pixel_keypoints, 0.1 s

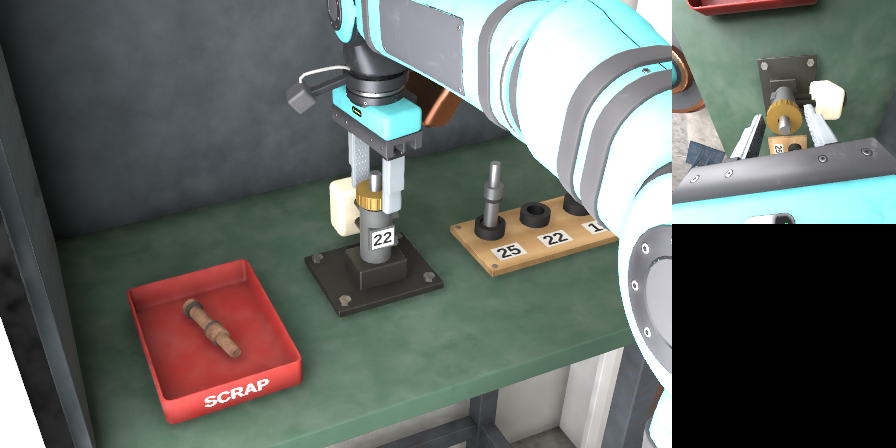R 46 -41 942, 3 83 56, -52 -47 71, 55. Camera 1453, -3 -83 -56

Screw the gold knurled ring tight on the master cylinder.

R538306500569455516508438485
